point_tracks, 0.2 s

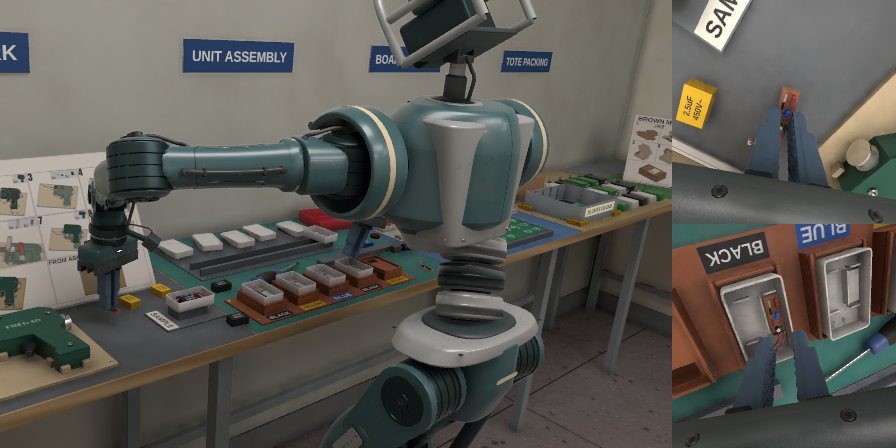R 35 63 1611, -38 92 11, -64 -17 -75, 16. L -426 144 1308, -10 95 30, -40 24 -89, 8. Base. Camera 618, 9 -95 -30
0: (370.3, 202.2, 1.597)
1: (355.0, 251.2, 1.624)
2: (345.2, 249.0, 1.597)
10: (107.9, 239.8, 1.271)
11: (102.2, 302.6, 1.295)
12: (112.6, 297.5, 1.320)
base: (0.000, 0.000, 0.000)

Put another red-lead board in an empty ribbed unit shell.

0: (364.6, 194.3, 1.616)
1: (356.4, 243.8, 1.662)
2: (336.0, 240.4, 1.604)
10: (125.5, 222.4, 1.278)
11: (117.0, 285.0, 1.300)
12: (126.6, 281.4, 1.322)
